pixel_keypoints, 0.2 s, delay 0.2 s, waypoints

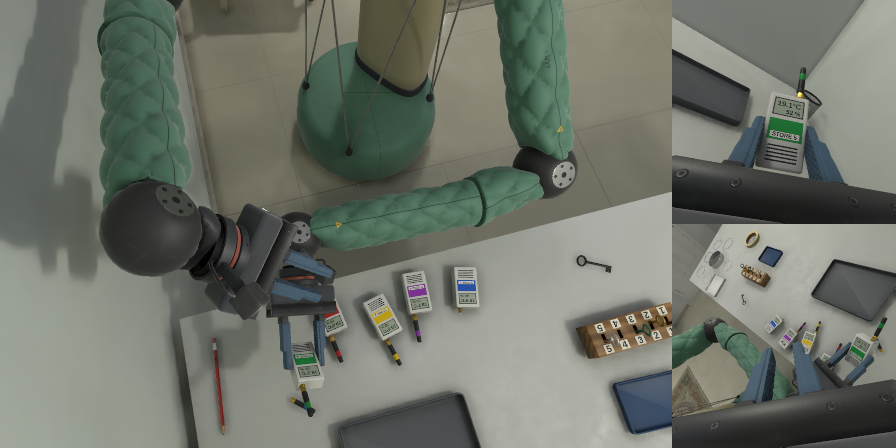R -26 70 563, 69 32 65, -43 90 1, 22. L -53 226 767, 7 98 -20, -93 -1 -36, 44. Camera 923, 0 -32 -95

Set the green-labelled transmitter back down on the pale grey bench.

R396542502485560500471607501 L425585491425686565455672550
